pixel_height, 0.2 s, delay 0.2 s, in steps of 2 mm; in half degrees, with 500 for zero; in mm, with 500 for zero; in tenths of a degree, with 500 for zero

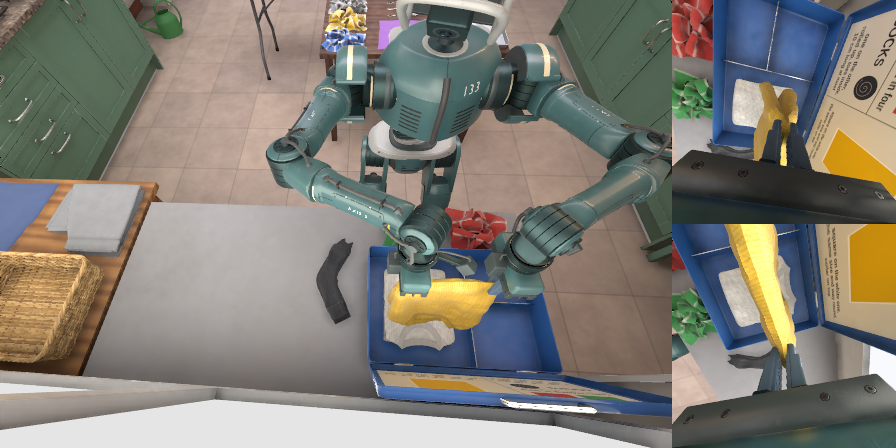R 113 621 177, -1 99 -12, -6 -12 -99, 8. L 291 619 170, -2 99 -12, -5 -12 -99, 8. Base. Camera 1725, -4 89 46, 100 5 0

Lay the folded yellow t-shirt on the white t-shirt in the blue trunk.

R399294538487501501499 L484297538487500501499
